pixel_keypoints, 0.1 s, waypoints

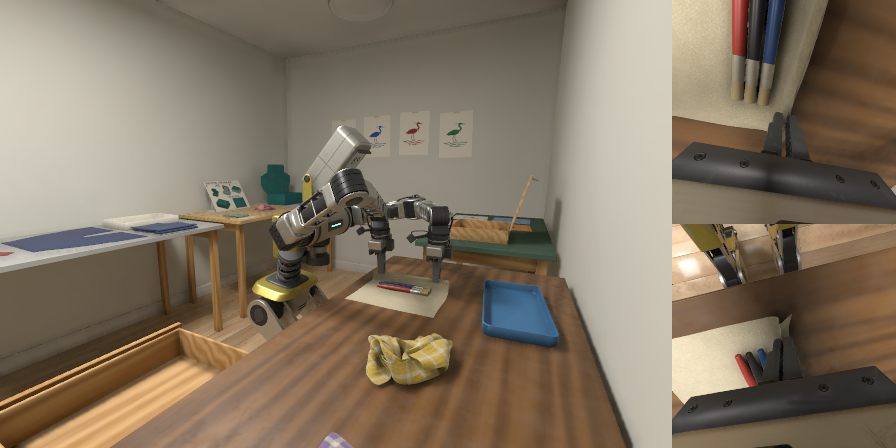R 163 162 1195, 8 96 25, 47 -26 84, 2. L 329 177 1103, 4 97 24, 47 -23 85, 7. Base. Camera 1203, 0 -99 -17

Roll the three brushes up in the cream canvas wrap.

R541517485541568486545563494 L599526485599577485598579493 B499500500
